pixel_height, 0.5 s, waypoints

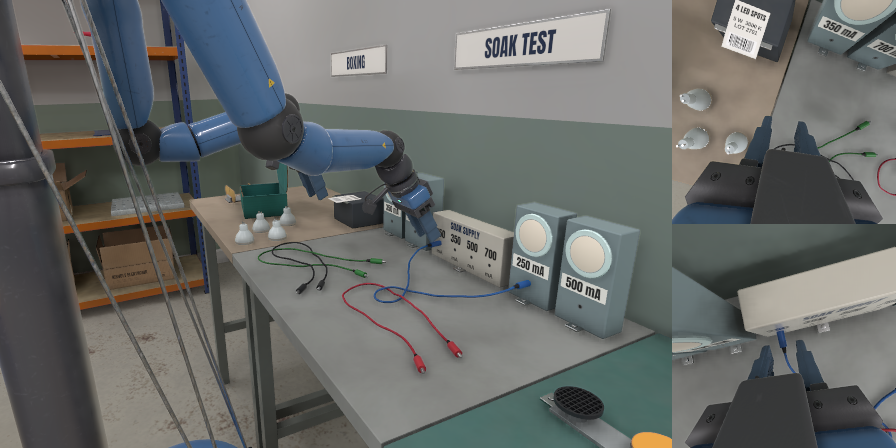R 200 321 973, 46 87 19, 38 0 -92, 34. L -53 259 1125, 31 93 22, 57 0 -82, 34. Base. Camera 392, -1 29 96, 100 2 0

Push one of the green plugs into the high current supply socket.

R408231078499541502500 L322190134505535490500 B500500500
